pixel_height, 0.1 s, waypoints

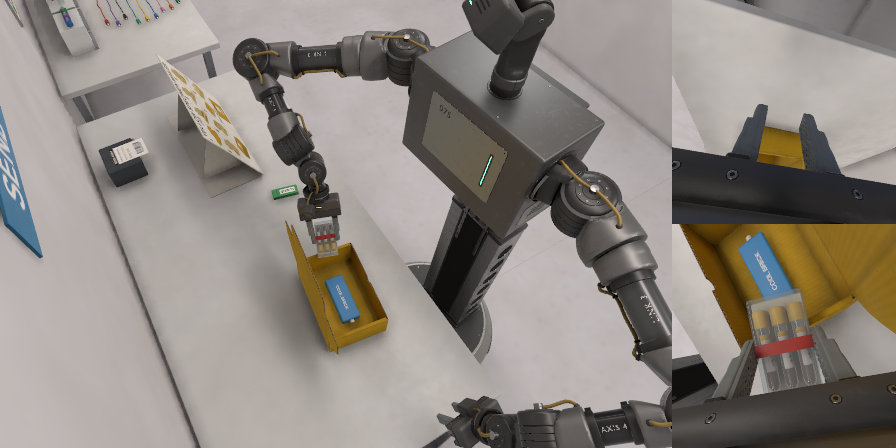R -30 1151 704, 16 88 -45, -99 13 -10, 55. L 255 1149 239, -34 87 36, -82 -9 -56, 35. Base. Camera 1289, 0 84 54, 100 0 0

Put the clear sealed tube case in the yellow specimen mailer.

R335260129496487505490 L450412141500501500500 B501500501
